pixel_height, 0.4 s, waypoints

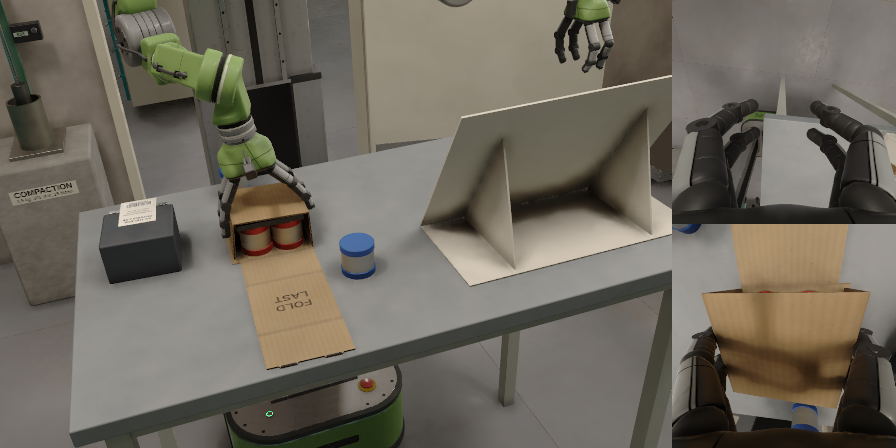R -168 582 1018, 15 99 3, -96 16 -25, 126, tips 19 -77 145, 18 75 146, -18 75 146, -18 -78 145. L 498 495 1443, 0 100 0, 38 0 -92, 57, tips 19 36 146, 18 -36 146, -18 -37 146, -18 37 146. Base. Camera 635, -4 52 86, 100 8 0

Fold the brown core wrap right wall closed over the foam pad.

R267210054500500505492t500511504i500487504m500487504r500515506 L580059139500500500499t500500500i500500500m500499500r500501500 B500500500
